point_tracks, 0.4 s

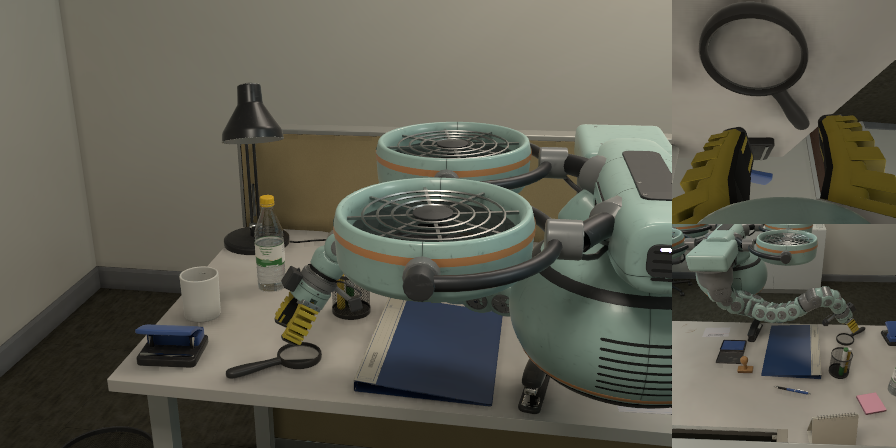R -89 192 1485, -53 83 17, 24 33 -91, 50. Camera 775, -3 -94 -35
0: (321.0, 273.3, 1.465)
1: (283.4, 318.6, 1.517)
2: (290.6, 335.8, 1.453)

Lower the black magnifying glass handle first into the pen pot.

0: (298.4, 292.9, 1.464)
1: (261.8, 337.2, 1.517)
2: (266.8, 354.8, 1.454)
